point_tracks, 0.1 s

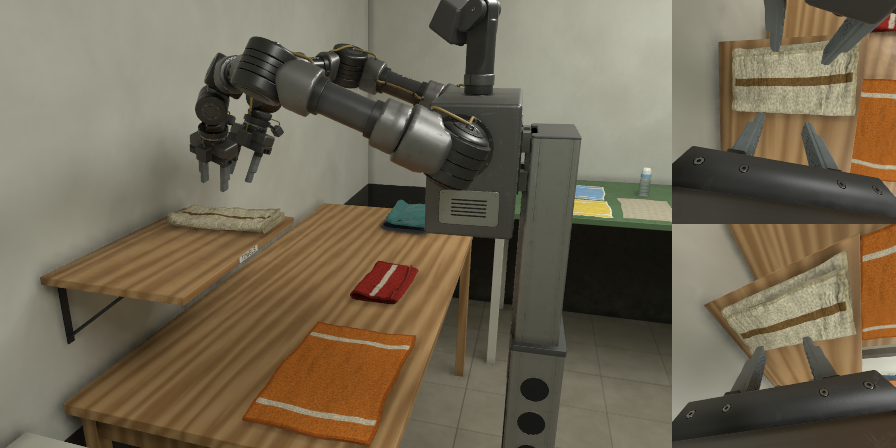R -252 -132 1512, -34 92 20, 84 39 -37, 52. L -300 -105 1429, -11 79 60, 85 39 -36, 52. Base. Camera 765, -2 -95 -31
0: (253.0, 128.9, 1.489)
1: (228.2, 167.7, 1.526)
2: (249.7, 177.5, 1.499)
10: (212.5, 137.8, 1.357)
11: (224.8, 185.9, 1.416)
12: (202.4, 175.4, 1.442)
base: (0.000, 0.000, 0.000)

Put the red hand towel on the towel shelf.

0: (263.1, 124.5, 1.468)
1: (240.4, 165.7, 1.507)
2: (262.7, 174.1, 1.474)
10: (220.1, 133.1, 1.338)
11: (236.4, 182.4, 1.391)
12: (213.2, 173.3, 1.424)
